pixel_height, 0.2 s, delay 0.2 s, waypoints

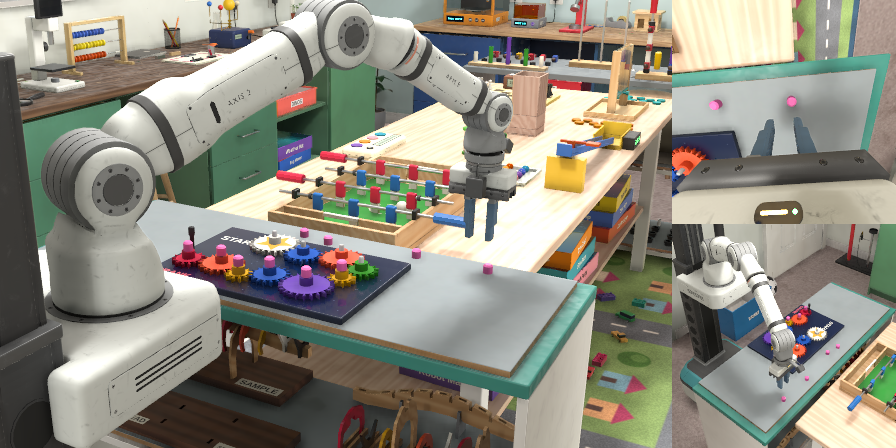R 261 543 1475, -1 100 0, 87 1 -49, 27. Base. Camera 637, 0 34 94, 100 0 0

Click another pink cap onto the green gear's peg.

R488250055501500500500 B500500500
